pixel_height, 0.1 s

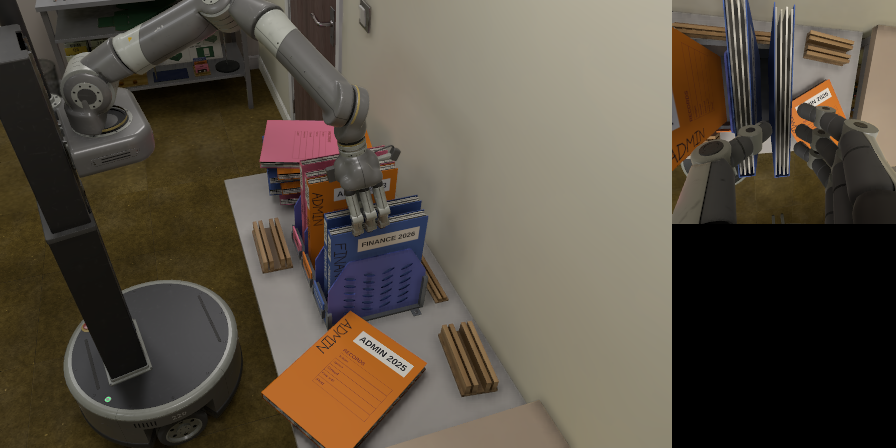R 75 843 954, 18 98 -10, 27 -15 -95, 31, tips 0 -29 176, 30 26 178, 0 26 178, -30 26 178. Base. Camera 1181, 1 67 74, 100 -1 0

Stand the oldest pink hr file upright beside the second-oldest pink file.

R363212350500496500512t500492500i500509500m500509500r500509500 B500500500
